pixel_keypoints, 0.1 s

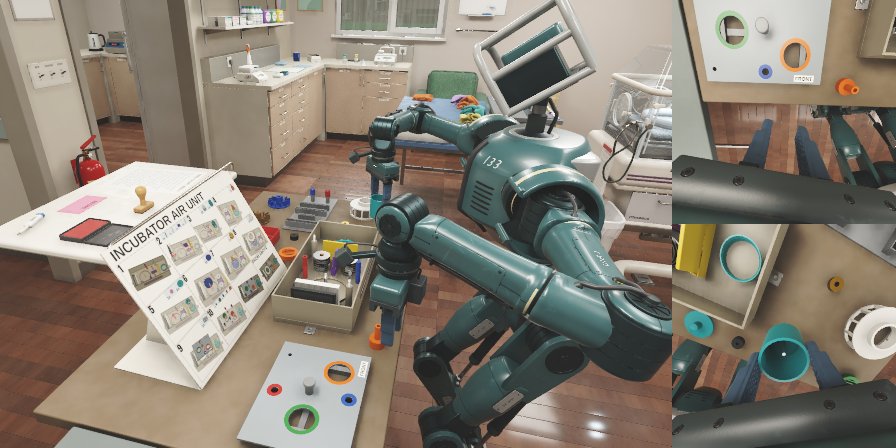R 129 -72 1253, -2 89 45, -41 -42 81, 55. L 92 177 711, -2 89 46, 42 -41 81, 30. Base. Camera 630, 2 -89 -45

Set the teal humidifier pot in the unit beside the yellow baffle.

R532393461537460467524449459 L560566500558644500549671500 B500500500
